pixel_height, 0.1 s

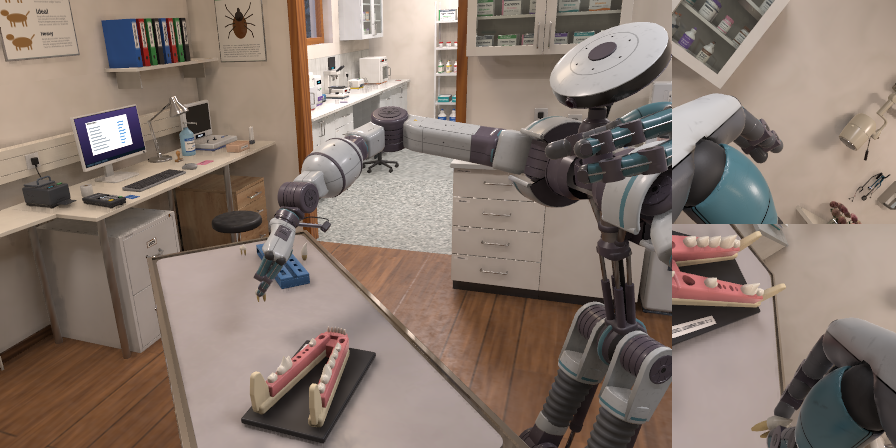R -211 606 1263, -48 87 -11, -6 -15 -99, 0, tips 22 43 152, 25 72 155, 9 56 79. L 250 142 595, -97 22 11, 15 17 97, 119, tips 21 14 152, 30 -130 154, 6 -130 154. Base. Camera 740, -2 33 94, 100 5 0

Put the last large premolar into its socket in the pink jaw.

R267293133498479499501t501508498i501491497m500499501 L574151599 B500500500
